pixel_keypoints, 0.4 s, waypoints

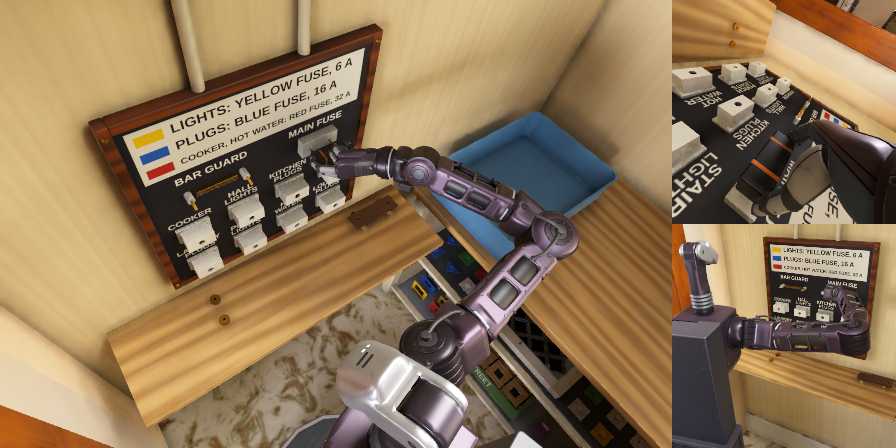R -8 -152 937, -55 -55 63, -82 49 -29, 75, tips 17 -3 104, 19 85 104, 6 84 105, -9 36 47, -18 35 43. Base. Camera 1906, 8 -55 -83

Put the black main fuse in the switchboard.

R526429503508377501478401505t500546494i498474502m499477498r500500500l500500501 B500500500
